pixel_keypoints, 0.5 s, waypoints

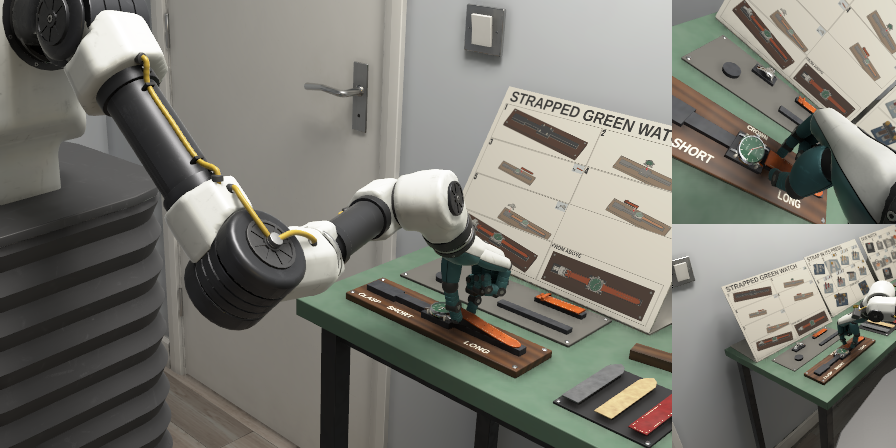R 184 120 1308, -1 92 38, 74 -25 62, 8, tips 15 28 124, 16 58 125, 7 44 68, -10 41 60, -21 40 54. Base. Camera 631, 2 -93 -37

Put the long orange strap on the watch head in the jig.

R633519505623638506632632503t501505499i500496499m500500500r500500500l500500500 B500500500
